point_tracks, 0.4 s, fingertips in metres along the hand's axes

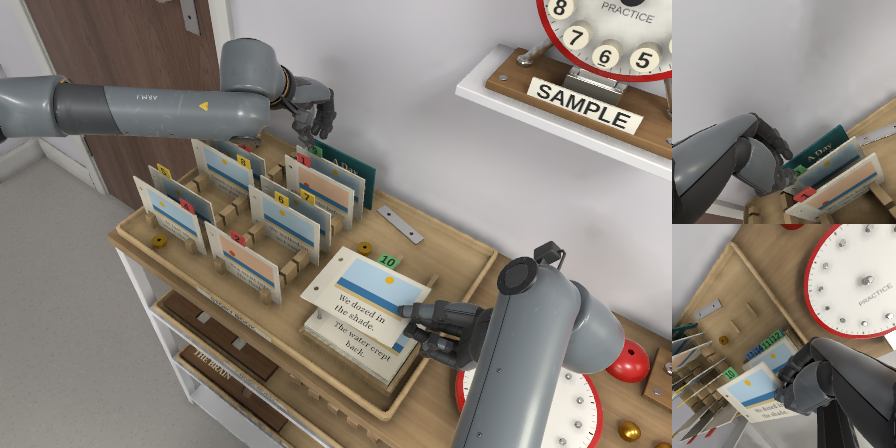R 98 121 686, -89 -19 42, 23 62 75, 0, tips 17 40 123, 24 54 125, 6 53 123, -13 42 57. L -36 -153 891, 3 59 81, -59 66 -46, 12, tips 17 -32 123, 25 -61 125, 6 -61 124, -13 -40 66. Base. Camera 727, 2 -66 -75
0: (501.2, 339.7, 0.636)
1: (407.9, 310.4, 0.679)
2: (409.7, 317.8, 0.694)
3 thumb: (0.017, 0.040, 0.123)
4 index: (0.024, 0.054, 0.125)
5 middle: (0.006, 0.053, 0.123)
6 ring: (-0.013, 0.042, 0.057)
10: (308.6, 77.1, 0.794)
11: (308.1, 139.6, 0.884)
12: (319.5, 128.6, 0.899)
13 thumb: (0.017, -0.032, 0.123)
14 index: (0.025, -0.061, 0.125)
15 middle: (0.006, -0.061, 0.124)
16 ring: (-0.013, -0.040, 0.066)
base: (0.000, 0.000, 0.000)

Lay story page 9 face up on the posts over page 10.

0: (502.4, 346.6, 0.642)
1: (409.7, 317.7, 0.686)
2: (411.2, 325.6, 0.700)
3 thumb: (0.022, 0.069, 0.107)
4 index: (0.022, 0.035, 0.116)
5 middle: (0.006, 0.041, 0.117)
6 ring: (-0.013, 0.041, 0.058)
10: (308.8, 77.0, 0.794)
11: (308.1, 139.7, 0.883)
12: (319.7, 128.6, 0.898)
15 middle: (0.006, -0.062, 0.124)
